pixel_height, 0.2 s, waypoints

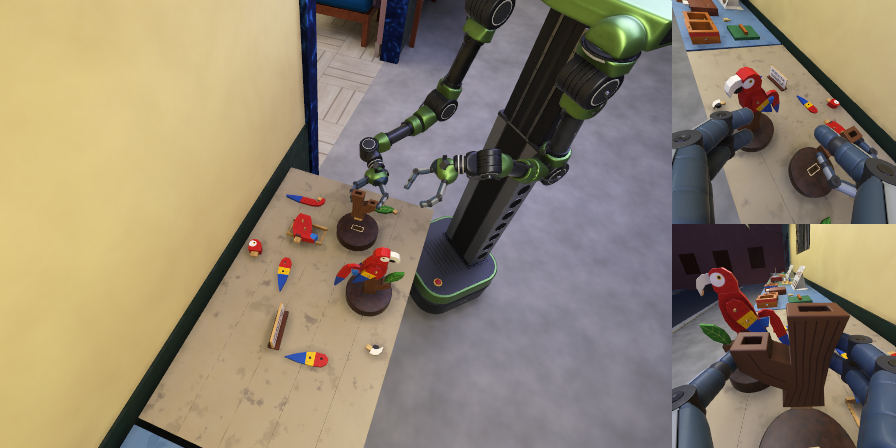R 134 1125 898, -38 13 -92, -92 -1 38, 81, tips 0 -50 145, 12 50 147, -12 47 147. L 279 969 805, -74 50 -45, -58 -13 81, 59, tips 0 39 145, 12 -38 147, -12 -38 147. Base. Camera 1366, 2 82 58, 100 -2 0

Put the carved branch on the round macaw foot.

R367204190507494505485t500512500i500490500m500489500 L416193397500500500499t500500500i500500500m500500500 B500500500
